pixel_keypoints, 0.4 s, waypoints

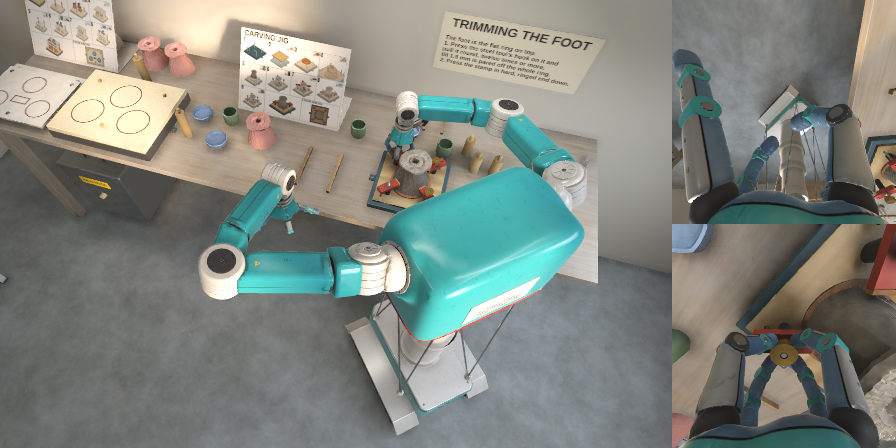R 217 -250 1512, -1 51 86, -29 82 -49, 25, tips 0 -19 122, 19 0 122, 0 19 122, -19 0 122. L -146 -3 1267, -1 52 85, -36 -80 48, 22, tips 0 18 111, 94 0 110, 0 -17 111, -94 0 110. Base. Camera 1256, 0 -52 -86

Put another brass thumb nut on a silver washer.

R566356500562382502559401498t500494501i506500501m500506500r495500500 L445462500447487502451508498t500500500i502500498m500500500r498500498 B501500500
